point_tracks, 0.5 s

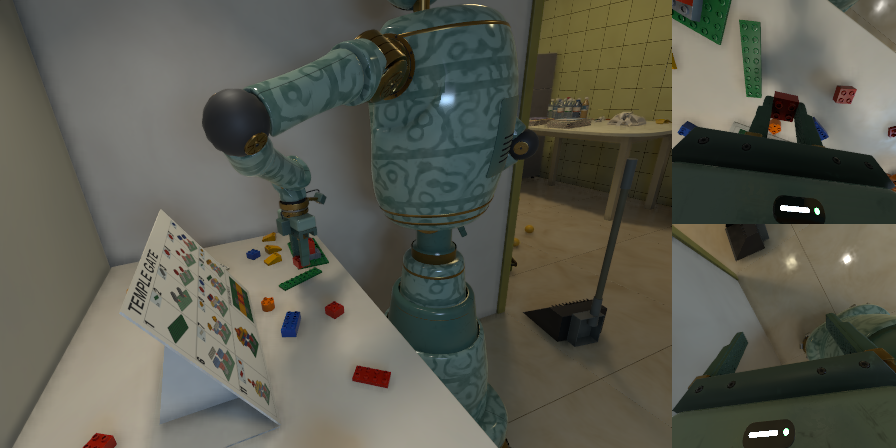R 454 9 1270, 52 77 37, 8 39 -92, 110. L -87 85 841, 8 93 37, 56 27 -79, 30. Base. Camera 1240, -8 -93 -37
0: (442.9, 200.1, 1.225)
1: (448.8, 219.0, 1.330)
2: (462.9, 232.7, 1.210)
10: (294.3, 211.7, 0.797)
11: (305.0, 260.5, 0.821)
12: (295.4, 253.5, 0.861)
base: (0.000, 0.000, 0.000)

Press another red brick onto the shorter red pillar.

0: (443.0, 200.1, 1.225)
1: (448.9, 219.0, 1.329)
2: (463.0, 232.7, 1.210)
10: (294.2, 193.5, 0.913)
11: (300.6, 235.2, 0.949)
12: (298.2, 232.8, 0.966)
